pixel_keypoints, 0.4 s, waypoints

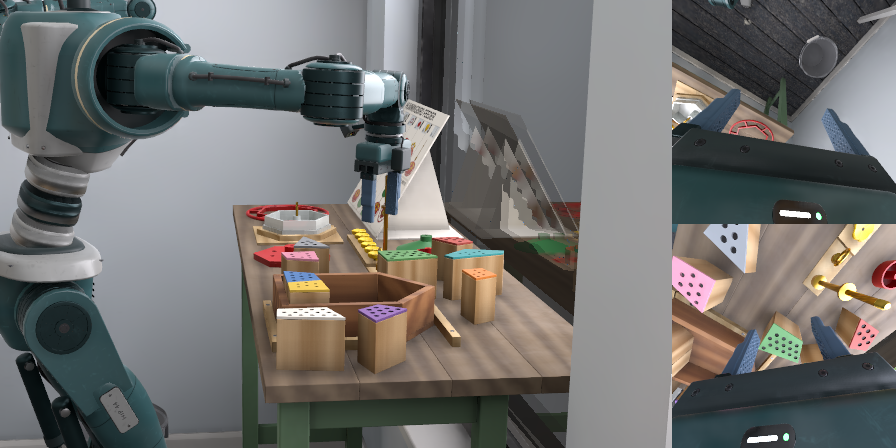R 76 -22 1747, -5 97 23, 54 -17 82, 70. L -430 -264 2274, -1 98 20, -50 -18 85, 110. Base. Camera 1305, 1 -98 -20

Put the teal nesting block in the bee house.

R577377496547483510599479482 L306240500 B500500500
